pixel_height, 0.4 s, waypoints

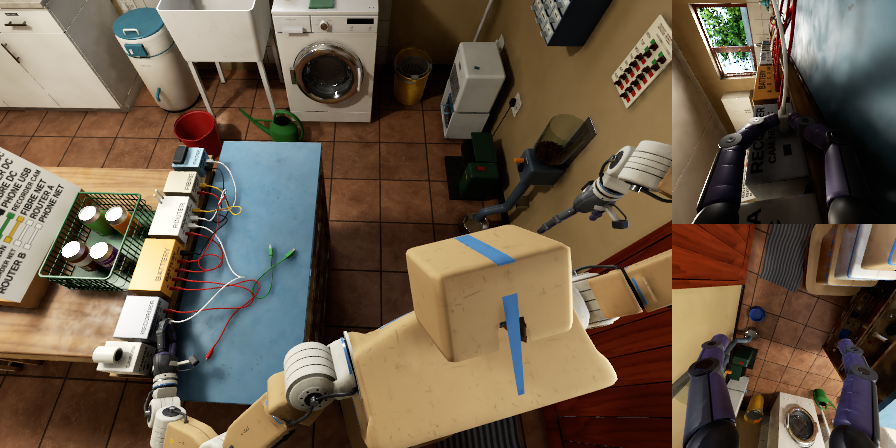R 579 812 434, 0 100 0, -97 0 -24, 126, tips 0 -74 146, 0 74 147. L -528 1026 231, -23 11 97, 2 99 -11, 5, tips 0 11 145, 0 -11 145. Base. Camera 1077, -3 88 48, 100 3 0

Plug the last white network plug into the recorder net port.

R568222265500500500500 L164323052503499500495t500477488i500533480 B500500500
